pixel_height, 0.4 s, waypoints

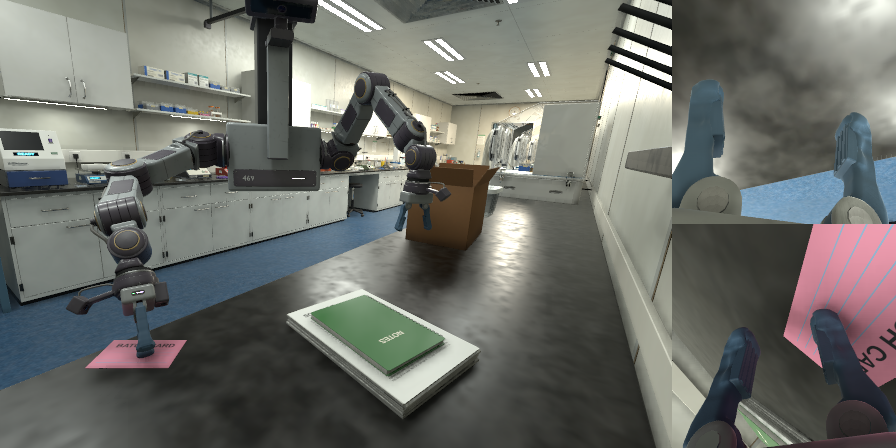R -297 324 466, 39 74 -55, -42 68 61, 34. L 214 193 834, 0 100 0, -95 0 -31, 72. Base. Camera 356, 1 23 97, 100 -4 0

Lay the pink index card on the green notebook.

R144346026500499502502 L413225163 B454466500
